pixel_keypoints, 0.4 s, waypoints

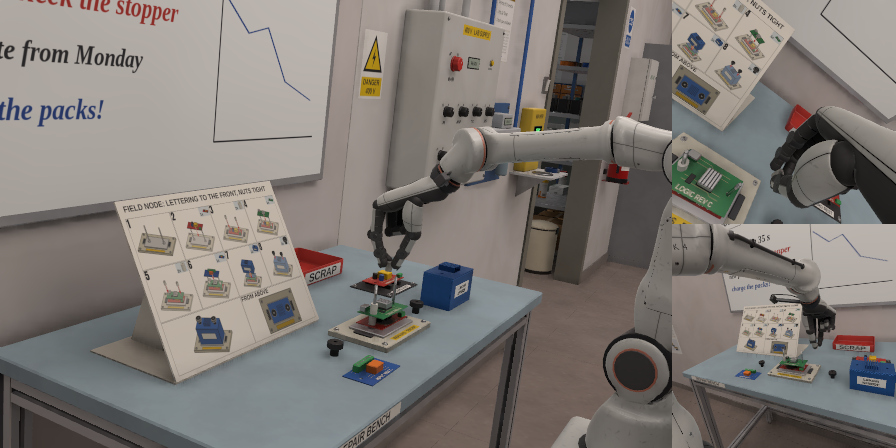R 115 73 1586, -14 96 23, -85 -23 47, 3, tips 21 53 177, 34 77 178, 9 78 178, -14 59 84, -31 57 76. Base. Camera 513, 10 -97 -21

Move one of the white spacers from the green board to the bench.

R551502551546581552539578550t501505499i499497499m500498500r500500500l500500500
